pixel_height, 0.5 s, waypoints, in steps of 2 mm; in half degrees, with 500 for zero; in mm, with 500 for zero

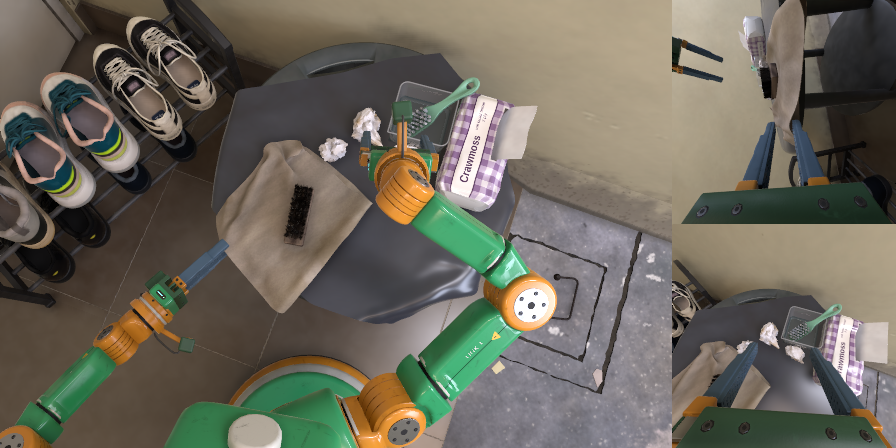R 92 840 324, 5 79 61, 100 0 -8, 77. L -199 1000 181, 68 19 71, -13 98 -14, 24. Camera 1475, 0 98 22, 100 0 0

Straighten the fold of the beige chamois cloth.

R394139317 L226242242500500500500
